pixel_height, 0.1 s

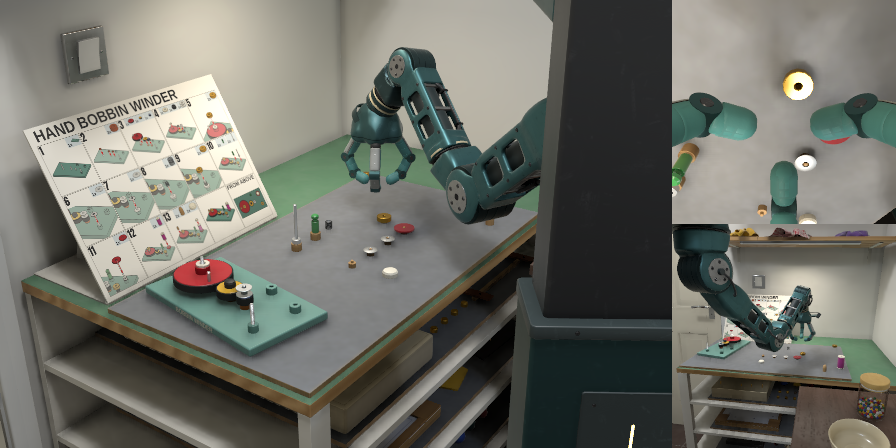R 64 581 1481, 0 100 0, 81 0 -59, 38, tips 0 -27 136, 23 13 137, -23 14 136. Base. Camera 664, -1 40 91, 100 2 0

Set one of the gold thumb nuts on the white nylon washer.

R383204043501504500501t500500500i499500500m500500500 B500500500
